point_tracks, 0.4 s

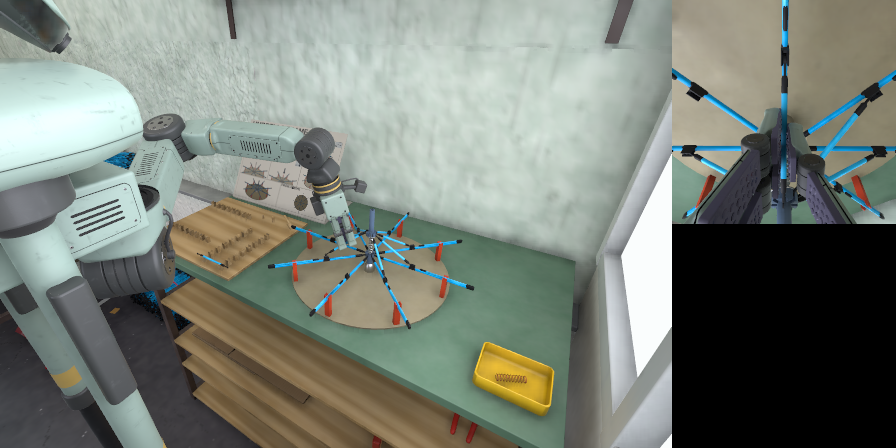R 24 39 845, 28 80 53, -21 -49 85, 3. Base. Camera 562, -1 -87 -50
0: (330.8, 198.0, 0.782)
1: (345.7, 241.5, 0.835)
2: (343.5, 236.5, 0.855)
base: (0.000, 0.000, 0.000)

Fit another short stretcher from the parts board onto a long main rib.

0: (331.2, 202.2, 0.788)
1: (345.9, 244.7, 0.843)
2: (343.9, 240.4, 0.860)
